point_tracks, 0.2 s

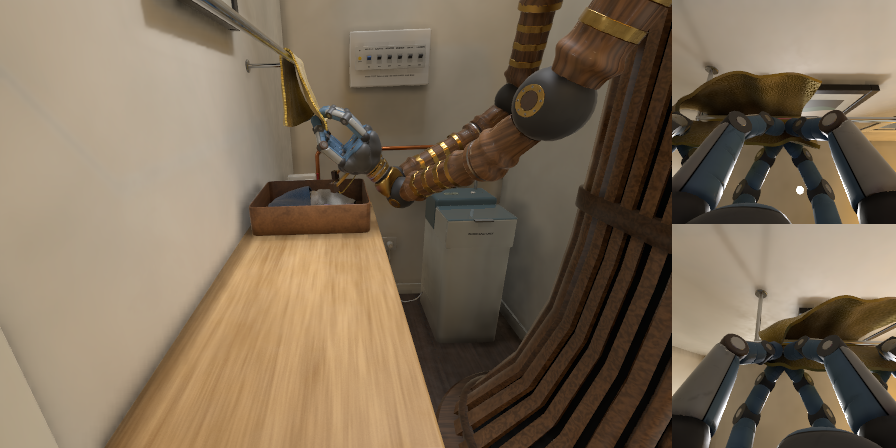R -37 -311 952, -74 -63 -23, 46 -23 -86, 10, tips 0 -16 176, 14 -1 174, -1 14 174, -13 1 173. L -38 -259 818, -74 -63 -23, -48 74 -46, 9, tips 0 15 175, 14 1 174, -1 -13 174, -12 -2 173. Base. Camera 1202, -3 -93 -36
0: (353.0, 141.8, 0.980)
1: (319.7, 115.3, 0.965)
2: (324.4, 109.8, 0.939)
3: (0.000, -0.016, 0.176)
4: (0.014, -0.001, 0.174)
5: (-0.001, 0.014, 0.174)
6: (-0.013, 0.001, 0.173)
10: (355.2, 149.8, 0.846)
11: (316.1, 119.9, 0.812)
12: (322.2, 112.6, 0.825)
13: (0.000, 0.015, 0.175)
14: (0.014, 0.001, 0.174)
15: (-0.001, -0.013, 0.174)
16: (-0.012, -0.002, 0.173)
base: (0.000, 0.000, 0.000)

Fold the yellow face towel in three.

0: (353.2, 141.7, 0.980)
1: (320.7, 114.3, 0.961)
2: (323.7, 110.7, 0.943)
3: (0.000, -0.010, 0.172)
4: (0.007, 0.000, 0.170)
5: (0.000, 0.006, 0.170)
6: (-0.006, 0.000, 0.170)
10: (355.2, 149.9, 0.846)
11: (317.1, 118.8, 0.814)
12: (321.3, 113.9, 0.823)
13: (0.000, 0.009, 0.172)
14: (0.006, 0.000, 0.170)
15: (0.000, -0.006, 0.170)
16: (-0.005, 0.000, 0.169)
